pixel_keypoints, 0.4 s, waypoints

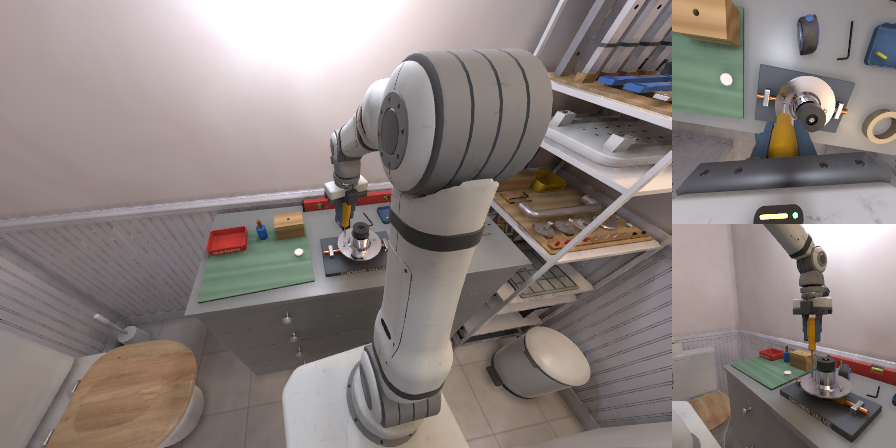R 28 -25 689, 0 71 70, 91 -30 30, 27. Base. Camera 664, 0 -71 -70

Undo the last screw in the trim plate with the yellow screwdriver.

R510436501506484516512487485 B500500500
